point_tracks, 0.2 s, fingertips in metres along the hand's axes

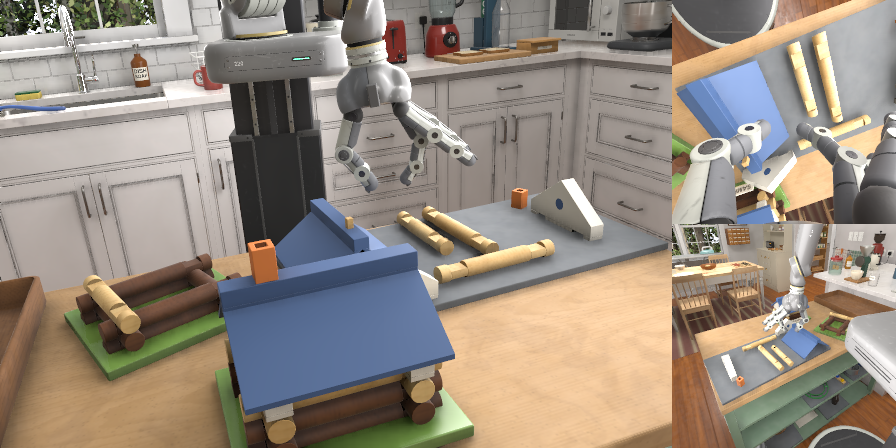R 83 -79 911, 20 92 35, 98 -17 -12, 34, tips 0 -30 176, 30 125 157, 0 27 178, -30 125 157. Base. Camera 410, -7 -93 -36
0: (373.8, 99.2, 0.870)
1: (370.4, 176.8, 0.914)
2: (404.0, 170.7, 0.908)
3 thumb: (0.000, -0.030, 0.176)
4 index: (0.030, 0.125, 0.157)
5 middle: (0.000, 0.027, 0.178)
6 ring: (-0.030, 0.125, 0.157)
base: (0.000, 0.000, 0.000)

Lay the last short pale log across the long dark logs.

0: (396.8, 109.5, 0.898)
1: (393.7, 184.7, 0.941)
2: (425.0, 175.8, 0.947)
4 index: (0.030, 0.125, 0.156)
5 middle: (0.000, 0.028, 0.177)
